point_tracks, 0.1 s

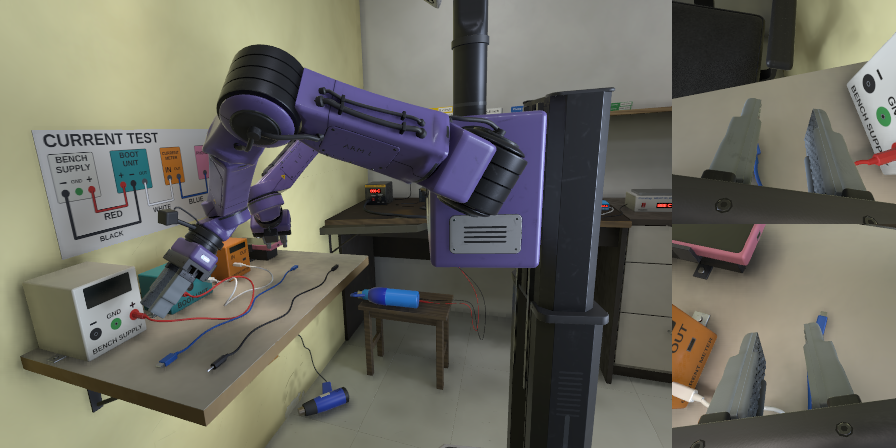R -161 48 1026, 1 52 86, 100 -7 3, 32. L -314 141 656, -50 80 -33, -68 -12 72, 36. Base. Camera 360, -7 -97 -22
0: (268.8, 217.5, 0.924)
1: (266.2, 241.5, 1.025)
2: (285.4, 240.1, 1.027)
10: (197.3, 247.1, 0.696)
11: (149.4, 299.5, 0.676)
12: (160.1, 308.5, 0.636)
base: (0.000, 0.000, 0.000)

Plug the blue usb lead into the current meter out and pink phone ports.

0: (271.4, 220.9, 0.963)
1: (278.8, 242.4, 1.070)
2: (296.0, 242.4, 1.056)
10: (196.9, 253.6, 0.711)
11: (152.7, 310.5, 0.667)
12: (173.7, 315.7, 0.639)
